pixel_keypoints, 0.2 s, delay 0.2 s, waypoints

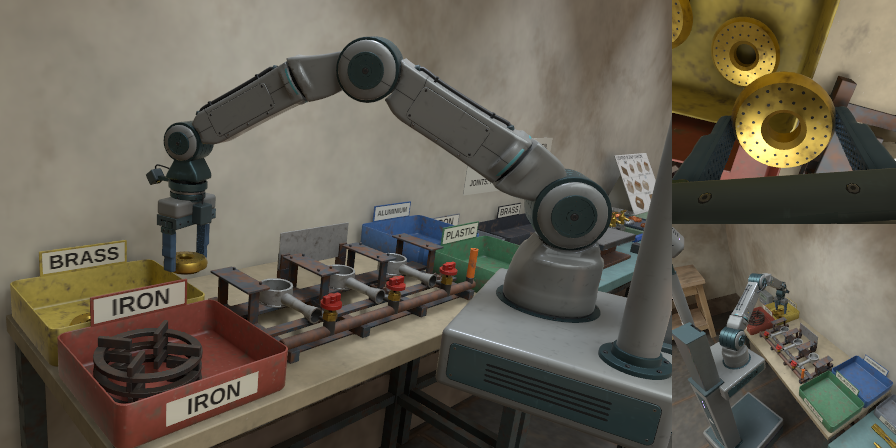R -284 66 1081, -9 96 27, 44 -20 88, 79. Base. Camera 470, 9 -96 -26

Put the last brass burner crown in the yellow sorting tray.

R327484492315587495335564491 B500500500
